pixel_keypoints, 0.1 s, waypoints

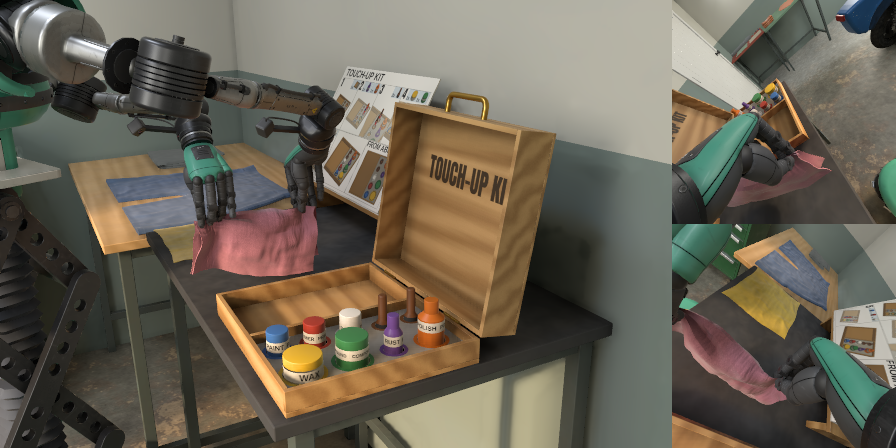R -68 -35 1275, 6 96 27, -40 -22 89, 0, tips 16 42 123, 22 52 126, 3 48 125, -12 47 122, -27 49 109. L -241 -9 1200, 5 96 26, -42 -22 88, 0, tips 16 -38 123, 22 -52 126, 5 -50 125, -12 -47 122, -28 -88 110. Base. Camera 509, -3 -95 -31

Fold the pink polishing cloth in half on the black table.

R461377500t505534481i497475488m502491495r500500500l500500500 L361392500367488499370492499t504468483i496525488m499509494r500500500l500500500 B500500500
